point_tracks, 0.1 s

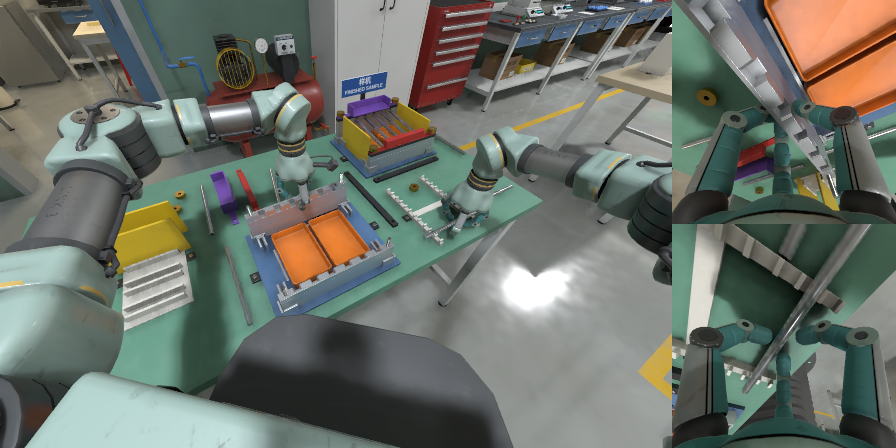R 336 4 690, 0 66 75, 48 66 -58, 30, tips 0 -23 133, 19 11 132, -20 11 132. L -98 -60 655, -1 69 73, 47 65 -60, 9, tips 0 19 146, 5 -7 142, -6 -7 142. Base. Camera 1333, 0 -66 -75
0: (473.2, 192.0, 0.600)
1: (448.4, 218.5, 0.704)
2: (461.9, 230.4, 0.675)
3: (0.000, -0.023, 0.133)
4: (0.019, 0.011, 0.132)
5: (-0.020, 0.011, 0.132)
10: (293.0, 161.0, 0.568)
11: (300.2, 203.5, 0.646)
12: (296.1, 197.2, 0.663)
13: (0.000, 0.019, 0.146)
14: (0.005, -0.007, 0.142)
15: (-0.006, -0.007, 0.142)
base: (0.000, 0.000, 0.000)

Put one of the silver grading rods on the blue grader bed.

0: (473.4, 192.0, 0.599)
1: (448.5, 218.6, 0.704)
2: (462.1, 230.4, 0.675)
3: (0.000, -0.023, 0.132)
4: (0.019, 0.012, 0.132)
5: (-0.021, 0.011, 0.132)
10: (293.1, 161.8, 0.570)
11: (299.7, 203.1, 0.651)
12: (296.8, 198.7, 0.663)
13: (0.000, -0.004, 0.133)
14: (-0.010, 0.006, 0.129)
15: (0.010, 0.005, 0.128)
